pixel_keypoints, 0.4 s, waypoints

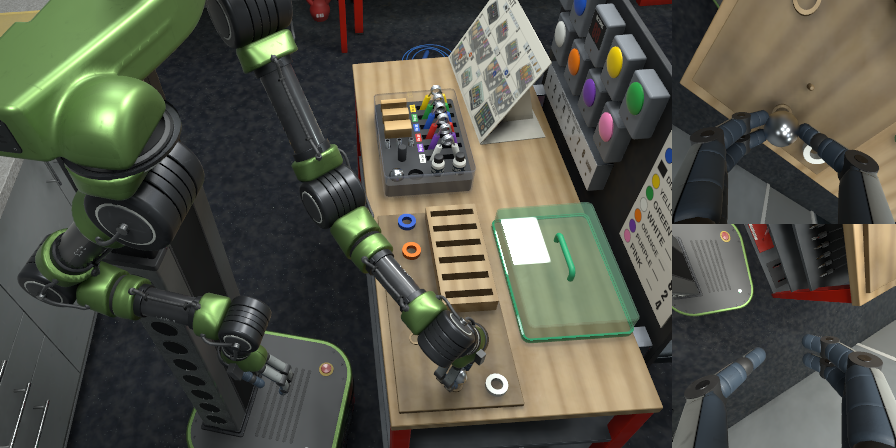R -130 318 1194, 39 64 66, 88 -6 -46, 40, tips 0 -29 145, 12 28 146, -12 28 146. L 252 305 1227, 4 64 77, 77 -51 39, 31, tips 0 23 144, 12 -25 147, -12 -26 146. Base. Camera 2077, -6 -63 -78

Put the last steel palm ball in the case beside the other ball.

R404691501421734501448737499t500500500i500500500m500500500 L621586494622631489611648492t500481493i500518494m500516495 B500500500
